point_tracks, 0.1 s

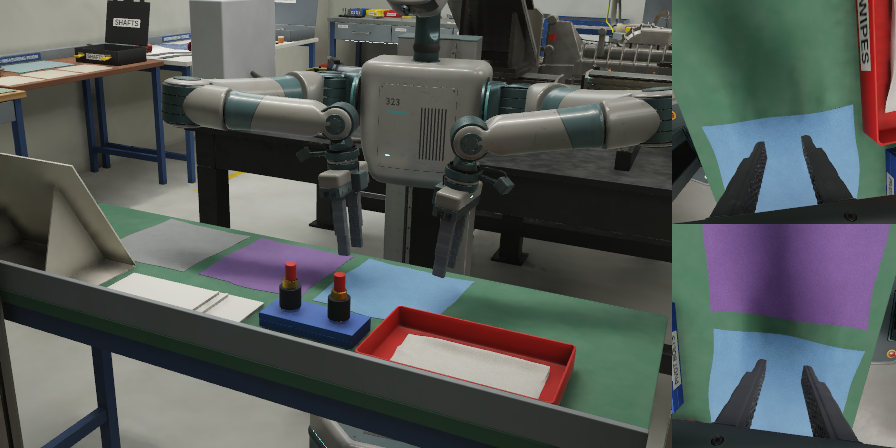R 30 44 1540, 9 96 27, 49 -28 83, 46. L 212 81 1445, -12 92 38, -49 28 -83, 45. Base. Camera 645, 1 -94 -34
0: (344.4, 188.3, 1.508)
1: (342.0, 249.3, 1.513)
2: (356.8, 239.6, 1.567)
10: (455.2, 207.7, 1.399)
11: (437.6, 270.2, 1.418)
12: (450.0, 259.2, 1.472)
base: (0.000, 0.000, 0.000)

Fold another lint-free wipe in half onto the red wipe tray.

0: (342.8, 199.4, 1.520)
1: (340.4, 259.8, 1.526)
2: (355.2, 249.7, 1.580)
10: (452.7, 219.5, 1.411)
11: (435.2, 281.1, 1.431)
12: (447.5, 269.5, 1.485)
